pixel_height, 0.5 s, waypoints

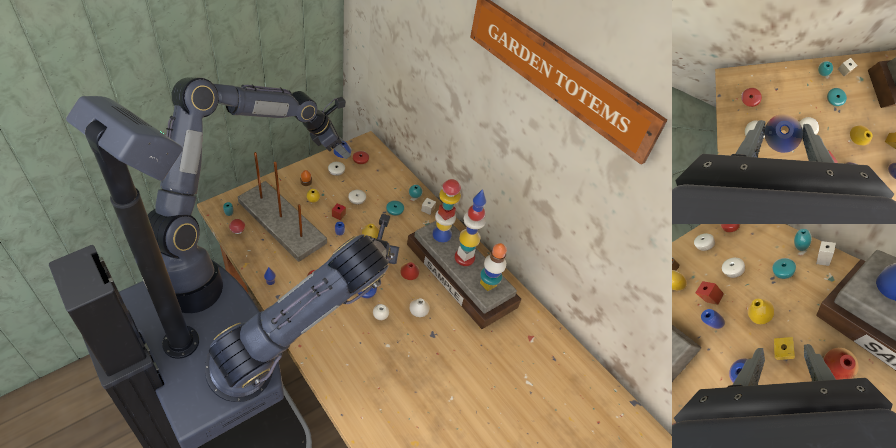R 121 1371 1059, 14 78 61, 97 0 -22, 56. L 17 1266 1375, 51 84 17, 32 0 -95, 53. Base. Camera 1428, 0 76 65, 100 0 0

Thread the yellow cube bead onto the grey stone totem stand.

R379251058 L303141215499525500490
